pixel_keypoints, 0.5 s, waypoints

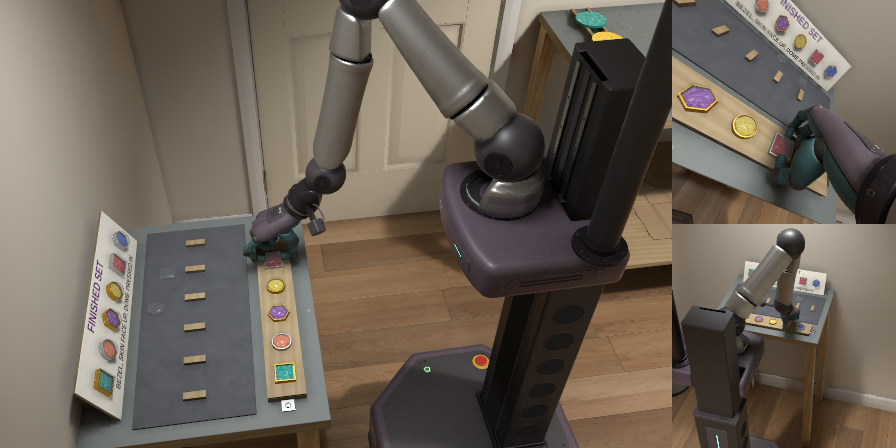R -129 75 1438, 1 72 70, -99 9 -8, 16, tips 17 25 107, 17 67 108, 7 45 64, -10 41 58, -22 41 52. Base. Camera 1917, -1 -71 -70

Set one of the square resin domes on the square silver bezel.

R432490500447552500427554500t500496500i500504500m500500500r500500500l501500500 B500500500
